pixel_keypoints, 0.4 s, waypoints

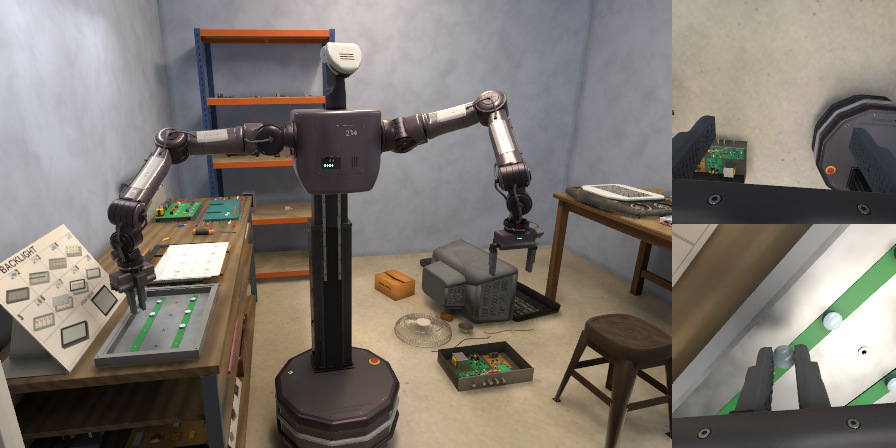R -570 241 1247, 1 95 30, 56 -25 79, 17. L 525 136 1300, 1 95 30, -98 7 -18, 110. Base. Camera 1418, -1 -95 -30

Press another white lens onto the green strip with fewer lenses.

R296566501299626503307620498 L677510501653569501692563500 B518506522
